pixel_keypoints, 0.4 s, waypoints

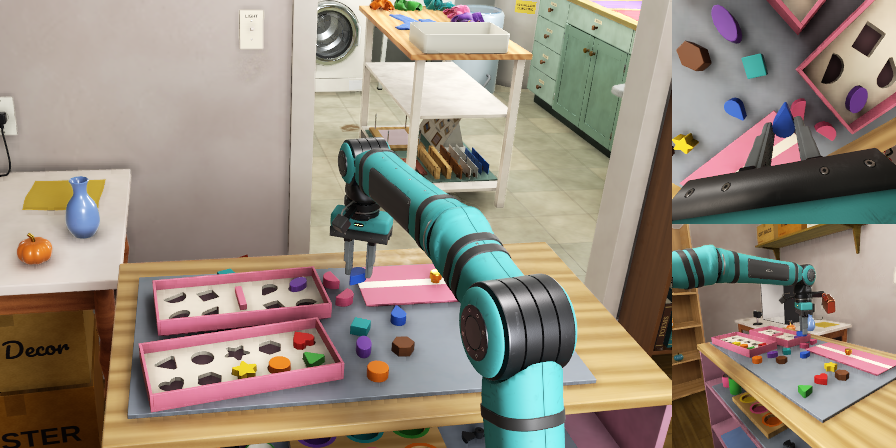R 44 87 1558, -4 90 44, -96 -15 23, 28. Base. Camera 852, 4 -90 -44

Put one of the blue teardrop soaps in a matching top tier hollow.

R445473517455557519435555514 B500500500
